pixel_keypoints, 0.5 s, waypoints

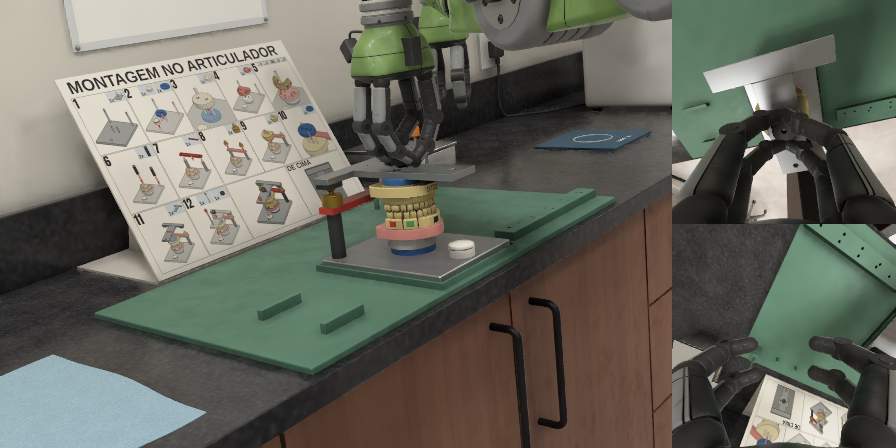R 169 -171 1296, 13 96 25, -20 27 -94, 51, tips 19 -34 133, 18 33 133, -18 34 133, -18 -33 133. L 77 -80 1030, 12 96 25, 84 -23 50, 0, tips 20 1 143, 18 -6 146, -18 -1 144, -18 4 145. Base. Camera 327, -13 -96 -25

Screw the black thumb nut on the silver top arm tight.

R605202500615321498612331501t500500500i500500499m500500500r500501499 L553238499575391495554395504t499516503i500489501m500485503r500512501 B500500500
